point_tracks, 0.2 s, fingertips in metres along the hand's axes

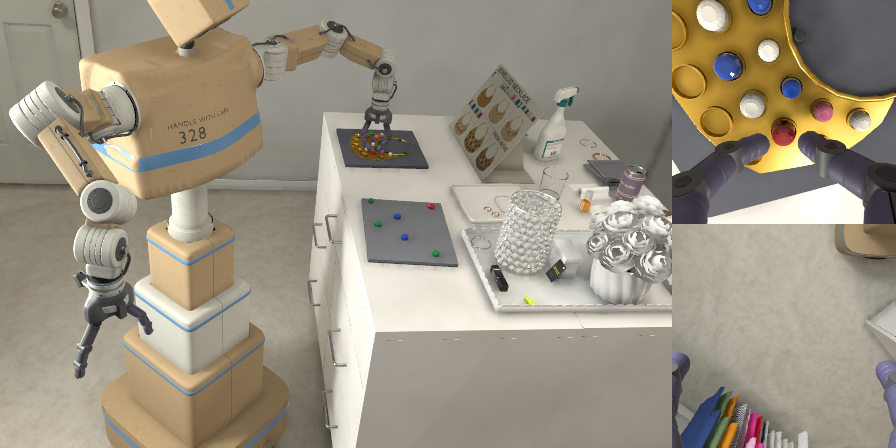R -405 229 1191, -9 82 56, 62 -40 68, 126, tips 0 -74 146, 0 74 147. L 132 -268 2238, -9 82 56, 98 17 -9, 19, tips 0 18 146, 0 -18 146. Base. Camera 1071, 9 -82 -56
0: (107.8, 298.2, 1.123)
1: (79.4, 369.5, 1.141)
2: (147.0, 327.4, 1.240)
3 thumb: (0.000, -0.074, 0.146)
4 index: (0.000, 0.074, 0.147)
10: (377.7, 113.5, 2.171)
11: (378.8, 146.3, 2.236)
12: (367.6, 144.4, 2.240)
13 thumb: (0.000, 0.018, 0.146)
14 index: (0.000, -0.018, 0.146)
base: (0.000, 0.000, 0.000)

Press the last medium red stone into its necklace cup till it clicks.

0: (107.8, 298.2, 1.123)
1: (79.5, 369.5, 1.141)
2: (147.0, 327.4, 1.240)
10: (377.8, 113.6, 2.171)
11: (378.9, 146.4, 2.237)
12: (367.5, 144.5, 2.240)
13 thumb: (0.000, 0.016, 0.146)
14 index: (0.000, -0.016, 0.146)
